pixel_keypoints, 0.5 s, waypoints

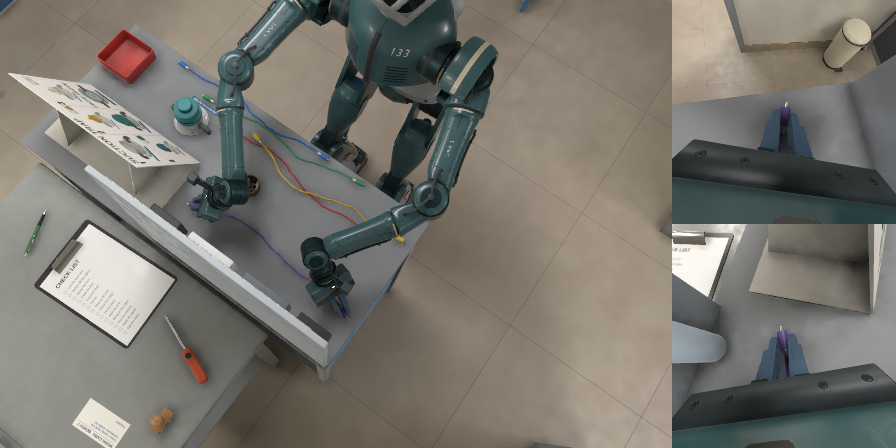R -381 -54 1630, -63 12 77, 18 -94 29, 12. L 16 223 1547, 33 73 60, -84 51 -17, 12. Base. Camera 2431, 2 -30 -95

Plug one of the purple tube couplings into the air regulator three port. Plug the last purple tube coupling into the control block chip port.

R398428406375464407374453405 L487516410486577413494575410 B500500500
